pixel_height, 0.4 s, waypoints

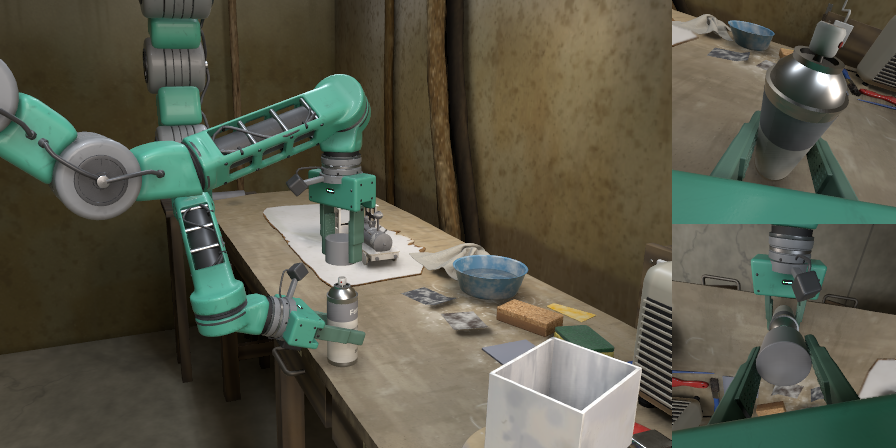R 8 312 955, 0 100 0, -69 0 73, 53. L 29 452 963, 86 35 38, 40 0 -91, 51. Base. Camera 502, 0 26 97, 100 0 0

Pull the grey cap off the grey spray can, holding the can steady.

R364259191500500500491 L352330050500500500534 B500500500
